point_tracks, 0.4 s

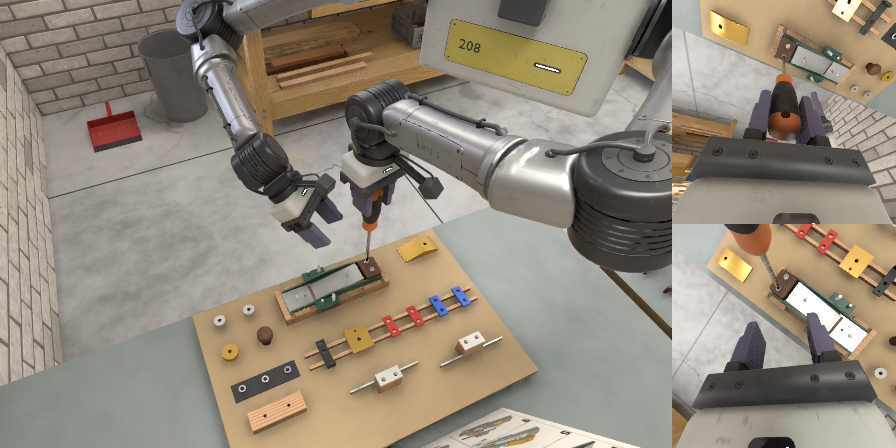R -19 8 872, 63 66 42, -35 72 -60, 52. L 59 -41 780, 0 64 77, -80 46 -39, 32. Base. Camera 808, 0 -65 -76
0: (280.5, 182.0, 0.822)
1: (331.8, 213.5, 0.893)
2: (317.4, 242.1, 0.850)
10: (376.2, 141.4, 0.688)
11: (358.9, 205.2, 0.769)
12: (383.0, 191.2, 0.790)
base: (0.000, 0.000, 0.000)

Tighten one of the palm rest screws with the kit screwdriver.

0: (280.7, 182.1, 0.822)
1: (332.0, 213.6, 0.894)
2: (317.6, 242.1, 0.850)
10: (375.6, 142.0, 0.690)
11: (365.2, 197.8, 0.783)
12: (377.1, 200.3, 0.779)
